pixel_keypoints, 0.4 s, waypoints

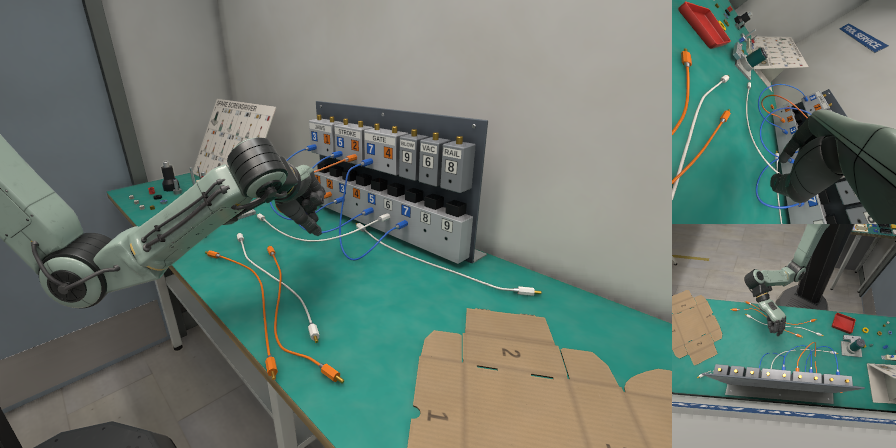R -46 -5 820, 46 64 62, -16 -63 76, 10, tips 20 36 149, 21 77 150, 8 52 90, -13 49 80. Base. Camera 1194, -5 -91 -41

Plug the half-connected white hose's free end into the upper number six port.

R445435496476502500475492494t500500500i500500500m500500500r500500500 B500500500
